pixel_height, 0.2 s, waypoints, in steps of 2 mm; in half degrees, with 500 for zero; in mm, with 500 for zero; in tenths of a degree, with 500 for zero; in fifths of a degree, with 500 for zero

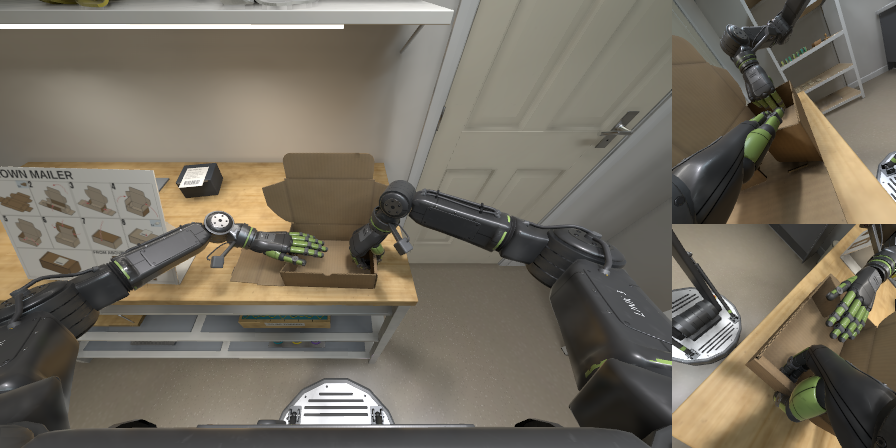R 100 535 335, 34 94 2, -94 34 -7, 7, tips 15 37 123, 23 59 125, 6 57 123, -10 43 56, -22 42 51. L -121 556 335, 37 92 -13, -93 36 -10, 29, tips 55 -104 75, 27 -144 97, 5 -153 102, -18 -145 97, -40 -122 85. Base. Head 0 48. Camera 1423, 0 74 67, 100 0 0

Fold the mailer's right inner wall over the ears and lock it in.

R370261447499500514493t499507498i499496498m500498499r500500500l500500500 L293267431499500500501t499500501i500500500m500499500r500501500l500500500 B500500500
